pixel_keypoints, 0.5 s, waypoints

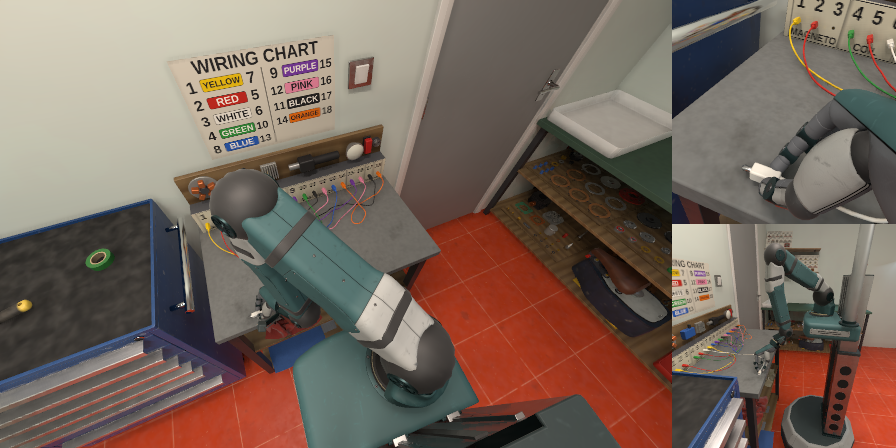R -231 264 810, -49 68 55, -39 -73 56, 0, tips 16 36 123, 16 58 124, 7 44 63. Base. Camera 828, 0 -60 -80

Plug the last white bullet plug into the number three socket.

R437564522414596506414591502t500507498i501493498m500500500 B500500500
